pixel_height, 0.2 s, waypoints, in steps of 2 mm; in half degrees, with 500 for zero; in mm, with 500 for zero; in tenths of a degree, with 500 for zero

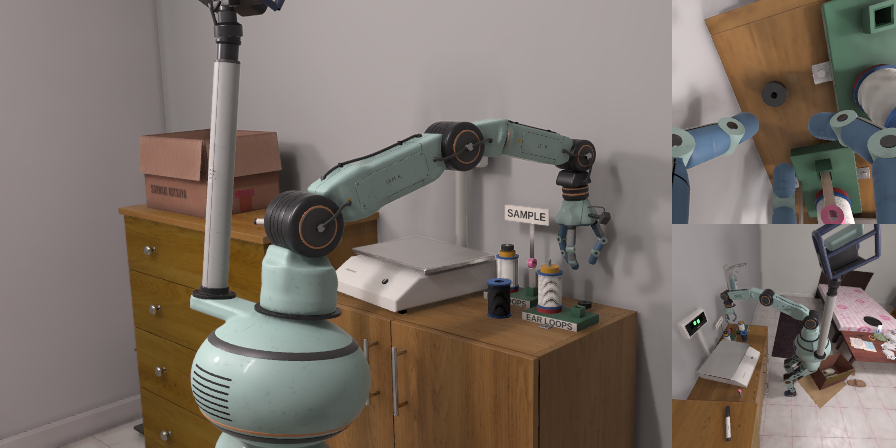R 552 482 1905, 7 100 4, -100 7 5, 42, tips 0 -30 147, 25 15 147, -25 15 147. Base. Camera 1405, -1 19 98, 100 4 0

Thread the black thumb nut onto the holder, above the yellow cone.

R584275440502501496502t500499500i501501501m499501500
